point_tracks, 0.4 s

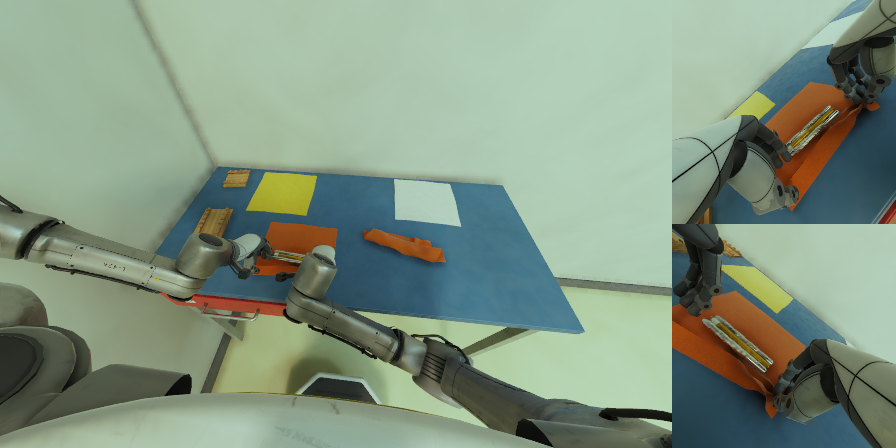R -47 148 704, 1 63 78, 10 -78 62, 0, tips 18 45 133, 25 60 135, 6 61 135, -11 57 132. L -231 121 697, 0 64 77, -35 72 -60, 33, tips 14 -26 134, 25 -75 135, 6 -75 136, -12 -76 131. Base. Head 6 50. Camera 795, 0 -64 -77
0: (317.4, 249.8, 0.611)
1: (319.5, 273.1, 0.698)
2: (320.4, 267.3, 0.711)
3: (0.018, 0.045, 0.133)
4: (0.025, 0.060, 0.135)
5: (0.006, 0.061, 0.135)
6: (-0.011, 0.057, 0.132)
10: (249.3, 239.4, 0.605)
11: (255.8, 269.3, 0.681)
12: (265.2, 255.2, 0.713)
13: (0.014, -0.026, 0.134)
14: (0.025, -0.075, 0.135)
15: (0.006, -0.075, 0.136)
16: (-0.012, -0.076, 0.131)
base: (0.000, 0.000, 0.000)
head: (0.105, 0.874)

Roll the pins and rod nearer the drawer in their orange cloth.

0: (317.8, 249.8, 0.611)
1: (320.2, 273.0, 0.698)
2: (320.0, 267.3, 0.711)
3: (0.019, 0.055, 0.129)
4: (0.024, 0.053, 0.133)
5: (0.006, 0.058, 0.134)
6: (-0.011, 0.056, 0.132)
10: (259.4, 241.0, 0.607)
11: (265.2, 271.1, 0.681)
12: (273.6, 256.2, 0.715)
13: (0.014, -0.025, 0.134)
14: (0.025, -0.076, 0.135)
15: (0.006, -0.077, 0.136)
16: (-0.012, -0.078, 0.131)
head: (0.107, 0.874)
